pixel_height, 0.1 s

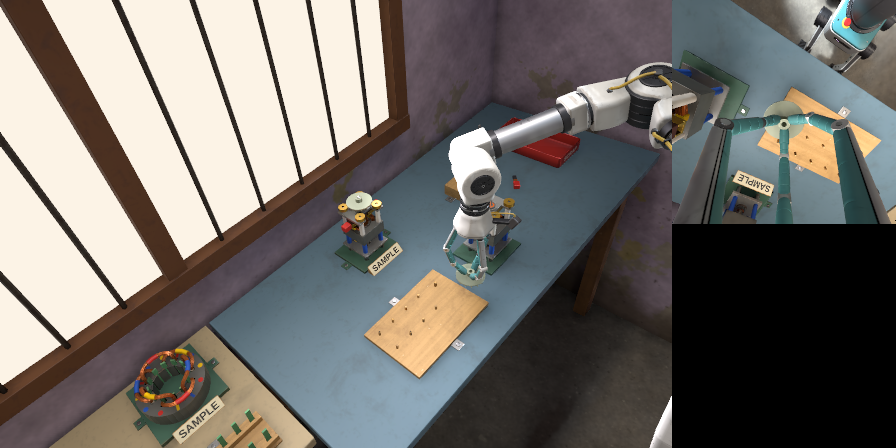R 183 905 756, 0 100 0, -72 0 -69, 12, tips 0 -12 199, 10 7 199, -11 7 199. Base. Camera 1004, -10 68 73, 99 15 0

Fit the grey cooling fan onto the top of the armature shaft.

R476241151500500500489t500512496i485490494m516490494 B500500500
